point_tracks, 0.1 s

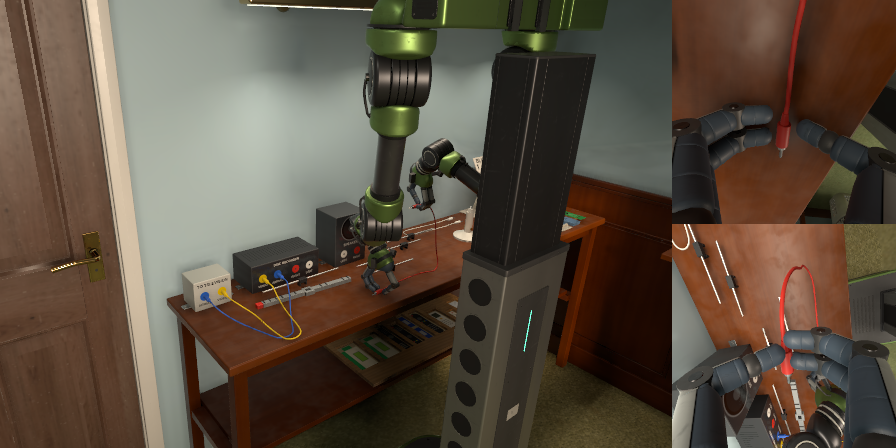R 280 -59 1749, 1 85 53, 47 47 -75, 1, tips 0 -8 127, 12 8 130, -12 12 131. L 142 222 1681, 0 94 34, 74 23 -64, 20, tips 0 20 130, 12 -18 130, -12 -18 130. Base. Camera 820, 2 -93 -37
0: (420.8, 173.5, 1.685)
1: (416.1, 204.1, 1.757)
2: (419.7, 206.8, 1.742)
3: (0.000, -0.008, 0.127)
4: (0.012, 0.008, 0.130)
5: (-0.012, 0.012, 0.131)
10: (379.8, 257.6, 1.641)
11: (383.8, 293.5, 1.669)
12: (374.0, 289.6, 1.694)
13: (0.000, 0.020, 0.130)
14: (0.012, -0.018, 0.130)
15: (-0.012, -0.018, 0.130)
base: (0.000, 0.000, 0.000)

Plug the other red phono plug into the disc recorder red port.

0: (420.9, 173.5, 1.684)
1: (416.4, 204.1, 1.756)
2: (419.8, 206.7, 1.741)
3: (0.000, 0.007, 0.116)
4: (0.012, -0.005, 0.122)
5: (-0.012, -0.004, 0.122)
10: (380.0, 257.7, 1.640)
11: (383.6, 293.5, 1.669)
12: (374.4, 289.8, 1.693)
13: (0.000, 0.016, 0.130)
14: (0.012, -0.016, 0.130)
15: (-0.012, -0.015, 0.131)
